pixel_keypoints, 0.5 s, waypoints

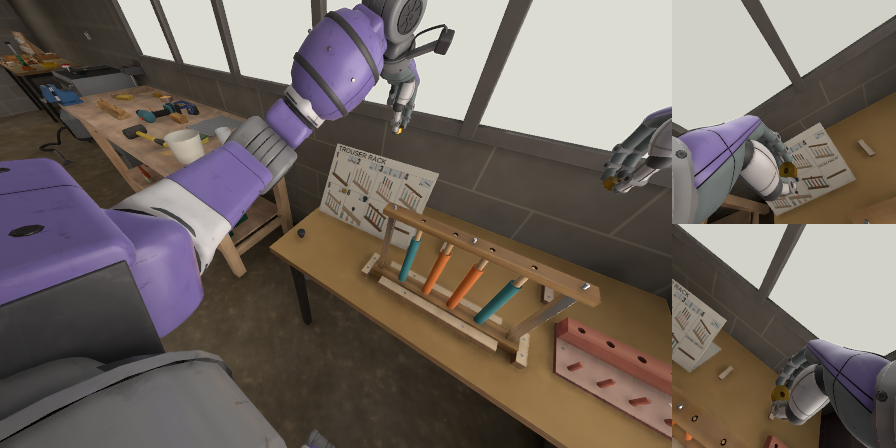R 436 -69 343, 0 72 70, 51 -60 62, 20, tips 15 29 124, 24 63 125, 6 64 125, -10 43 56. L 143 -227 511, -1 71 70, -48 61 -63, 20, tips 15 -28 124, 23 -62 126, 6 -64 125, -10 -43 56. Base. Head 37 44. Camera 665, 0 -72 -70

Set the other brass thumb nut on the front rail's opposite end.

R866298496784438511780425484t500514496i500495499m500491496r500499501 L608309454590403468589395455t501486496i499509497m500506497r500500500
